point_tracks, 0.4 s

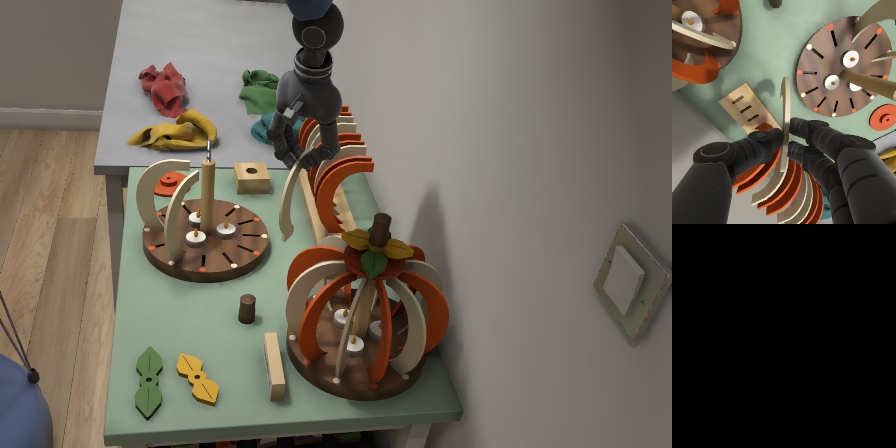R -59 -116 1210, -12 68 72, -89 -40 23, 0, tips 0 -10 176, 15 12 177, -15 11 178. Base. Camera 830, 13 -81 -57
0: (307.8, 102.0, 1.123)
1: (306.4, 159.1, 1.208)
2: (296.5, 154.8, 1.212)
3: (0.000, -0.010, 0.176)
4: (0.015, 0.012, 0.177)
5: (-0.015, 0.011, 0.178)
base: (0.000, 0.000, 0.000)

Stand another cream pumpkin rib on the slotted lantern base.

0: (258.2, 104.6, 1.105)
1: (251.7, 161.4, 1.189)
2: (240.6, 161.7, 1.181)
3: (0.000, 0.013, 0.163)
4: (0.015, -0.006, 0.169)
5: (-0.015, -0.010, 0.168)
